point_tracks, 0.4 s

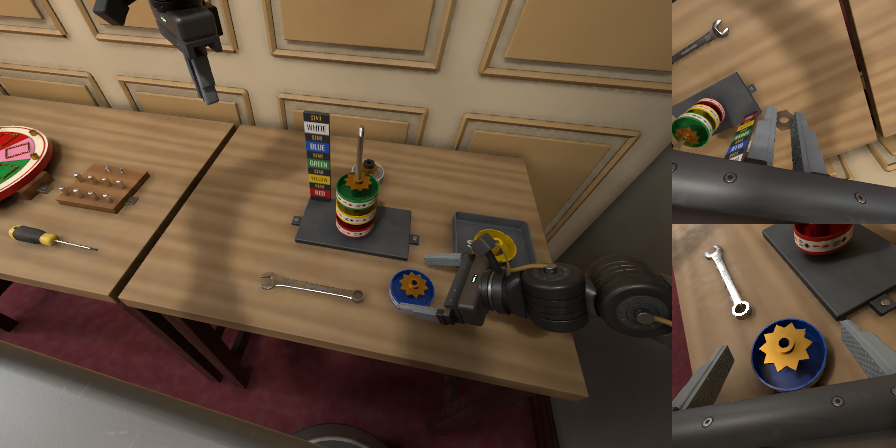R 156 109 581, -70 4 71, 52 -66 55, 109. L -207 -211 502, 0 64 77, -62 -60 50, 16. Base. Head 15 50. Camera 568, 0 -64 -77
0: (486.8, 288.7, 0.495)
1: (405.3, 310.0, 0.546)
2: (431.1, 257.0, 0.616)
10: (177.2, 2.8, 0.410)
11: (201.2, 86.9, 0.511)
12: (210.7, 95.8, 0.493)
base: (0.000, 0.000, 0.000)
head: (0.261, 0.876)

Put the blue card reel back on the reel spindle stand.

0: (482.6, 291.2, 0.504)
1: (403.1, 311.3, 0.555)
2: (428.4, 259.9, 0.624)
10: (177.2, 2.7, 0.410)
11: (203.2, 88.8, 0.507)
12: (208.5, 93.7, 0.497)
